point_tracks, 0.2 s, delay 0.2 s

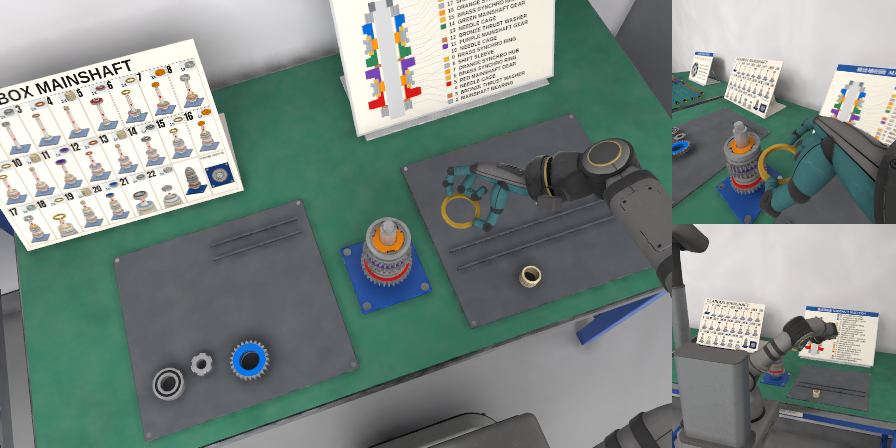R 185 -20 867, -52 67 52, -57 -73 37, 33, tips 13 8 92, 13 71 93, 5 38 54. Base. Camera 983, -5 -42 -91
0: (513.8, 150.9, 0.804)
1: (470.5, 222.9, 0.857)
2: (447.4, 197.1, 0.877)
3: (0.013, 0.008, 0.092)
4: (0.013, 0.071, 0.093)
5: (0.005, 0.038, 0.054)
base: (0.000, 0.000, 0.000)

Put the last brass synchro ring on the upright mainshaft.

0: (453.4, 156.3, 0.781)
1: (408.3, 225.2, 0.838)
2: (392.9, 206.0, 0.852)
3: (0.013, 0.013, 0.091)
4: (0.013, 0.065, 0.092)
